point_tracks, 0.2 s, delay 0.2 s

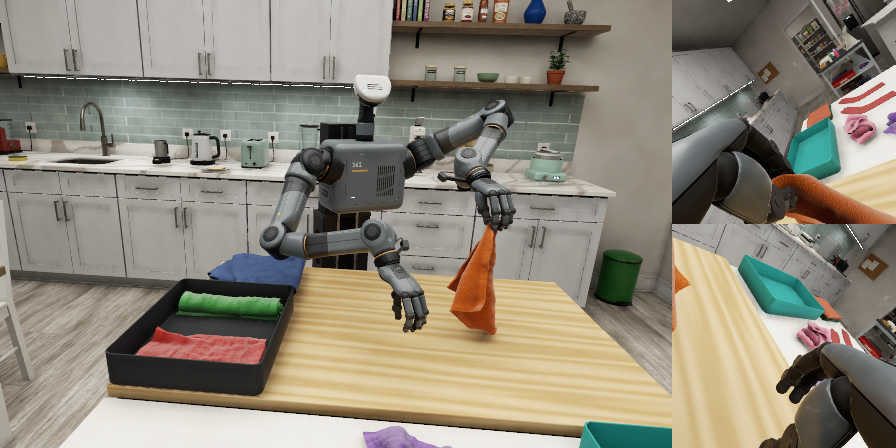R 173 231 1014, 1 98 22, 51 19 -84, 49, tips 17 14 123, 27 80 124, 6 80 125, -16 80 121. L 402 4 1068, 8 99 -11, -26 13 96, 2, tips 18 -41 122, 25 -60 125, 6 -59 125, -13 -54 121. Base. Camera 1388, 3 -96 -28
0: (407.8, 271.2, 0.988)
1: (397.1, 313.0, 1.043)
2: (415.9, 323.7, 0.985)
3: (0.017, 0.014, 0.123)
4: (0.027, 0.080, 0.124)
5: (0.006, 0.080, 0.125)
6: (-0.016, 0.080, 0.121)
10: (486.6, 178.5, 1.081)
11: (489.7, 225.1, 1.078)
12: (495.0, 224.0, 1.057)
13: (0.018, -0.041, 0.122)
14: (0.025, -0.060, 0.125)
15: (0.006, -0.059, 0.125)
16: (-0.013, -0.054, 0.121)
base: (0.000, 0.000, 0.000)

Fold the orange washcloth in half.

0: (407.9, 271.2, 0.988)
1: (397.2, 313.0, 1.043)
2: (416.0, 323.8, 0.985)
4: (0.026, 0.080, 0.124)
5: (0.006, 0.080, 0.124)
6: (-0.015, 0.080, 0.121)
10: (482.3, 165.9, 1.088)
11: (484.4, 211.9, 1.077)
12: (487.9, 210.3, 1.058)
13: (0.019, -0.053, 0.118)
14: (0.024, -0.050, 0.121)
15: (0.006, -0.054, 0.123)
